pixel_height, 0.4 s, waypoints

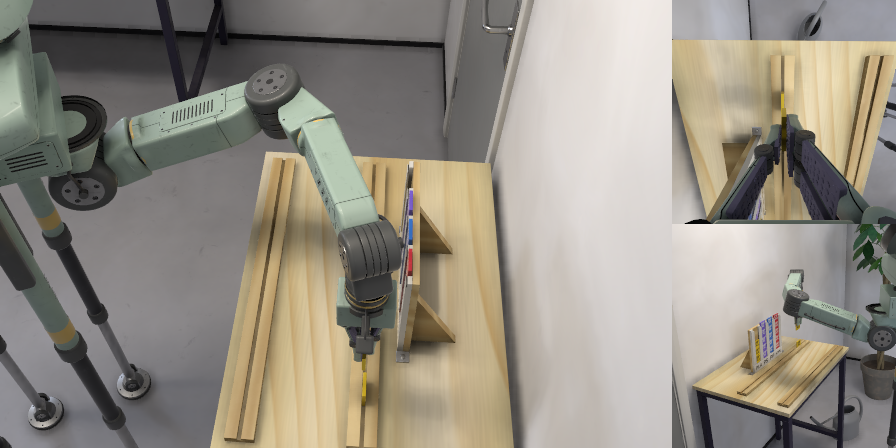R 43 995 556, 1 100 0, -100 1 7, 5. Base. Camera 1156, 0 78 63, 100 0 0

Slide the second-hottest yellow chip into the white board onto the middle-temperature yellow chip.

R373252220501500501495 B500500500
